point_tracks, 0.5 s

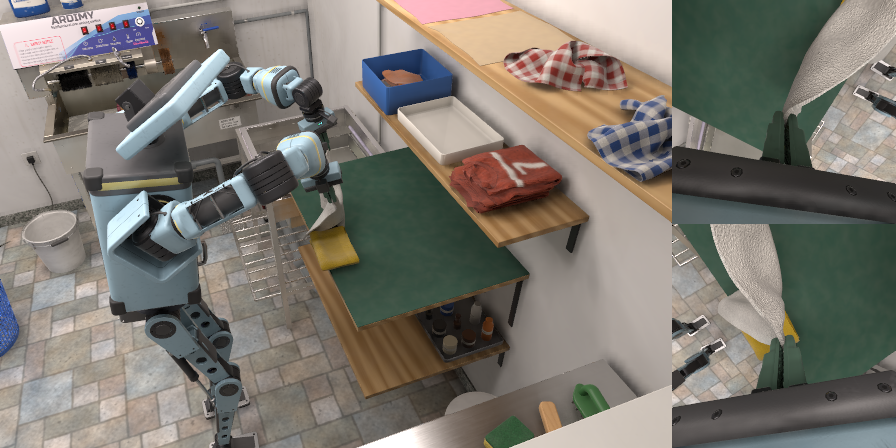R -13 -77 1635, 29 58 76, 95 -24 -18, 3. L -34 -248 1796, 25 71 66, -84 50 -22, 3. Base. Camera 2092, -5 -77 -64
0: (318.0, 170.5, 1.543)
1: (327.0, 197.8, 1.637)
2: (334.3, 195.9, 1.633)
10: (314.4, 116.1, 1.717)
11: (321.6, 148.5, 1.794)
12: (327.5, 145.2, 1.799)
base: (0.000, 0.000, 0.000)

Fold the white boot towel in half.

0: (318.0, 170.5, 1.543)
1: (326.9, 197.9, 1.637)
2: (334.4, 195.9, 1.633)
10: (314.4, 116.1, 1.717)
11: (321.9, 148.3, 1.794)
12: (327.1, 145.4, 1.798)
